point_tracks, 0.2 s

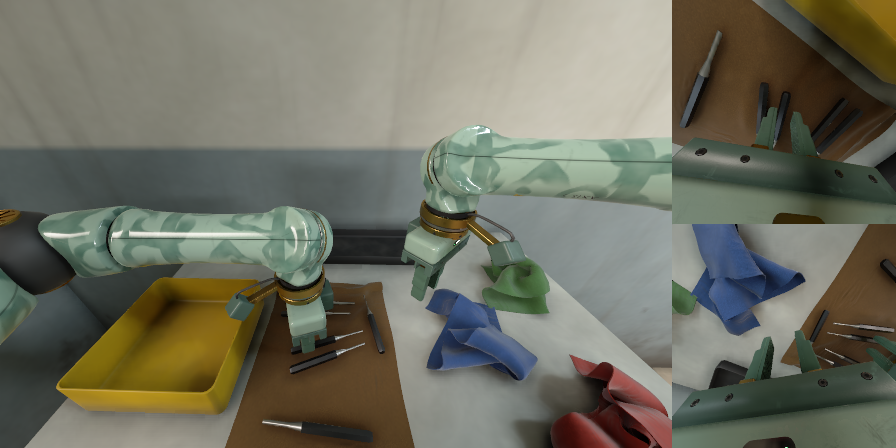R 152 106 382, 0 85 53, -76 34 -55, 31. L -51 196 389, -1 85 52, -29 -50 82, 20. Base. Head 0 32. Camera 1243, 0 -85 -52
0: (441.7, 225.7, 0.318)
1: (431.9, 277.9, 0.396)
2: (415.6, 292.6, 0.368)
10: (300.3, 287.6, 0.326)
11: (303.4, 325.9, 0.406)
12: (307.6, 347.2, 0.373)
base: (0.000, 0.000, 0.000)
head: (0.000, 0.551)

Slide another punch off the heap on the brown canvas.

0: (441.5, 225.7, 0.319)
1: (431.8, 278.0, 0.396)
2: (415.6, 292.7, 0.368)
10: (301.1, 291.6, 0.330)
11: (303.9, 328.8, 0.409)
12: (308.3, 350.1, 0.377)
head: (-0.002, 0.551)
